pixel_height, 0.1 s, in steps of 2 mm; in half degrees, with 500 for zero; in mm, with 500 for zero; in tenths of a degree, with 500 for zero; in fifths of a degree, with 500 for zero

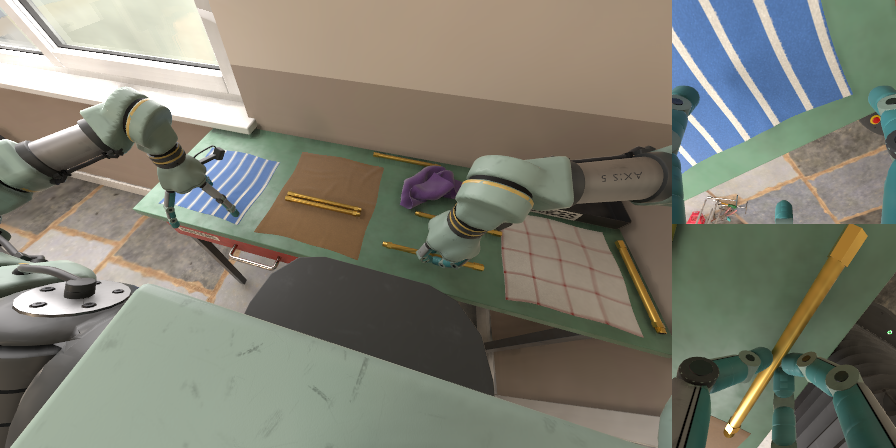R 214 450 213, 3 100 7, -29 8 -95, 6, tips 0 -19 146, 6 3 147, -6 3 146. L -336 456 363, 0 100 0, 96 0 -28, 142, tips 0 82 147, 71 -41 147, -71 -41 147. Base. Head 16 56. Camera 1247, 0 83 56, 100 0 0

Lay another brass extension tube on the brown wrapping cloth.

R412246399507499498494t500505498i493495496m507496496 L205204395500500500500 B500500500
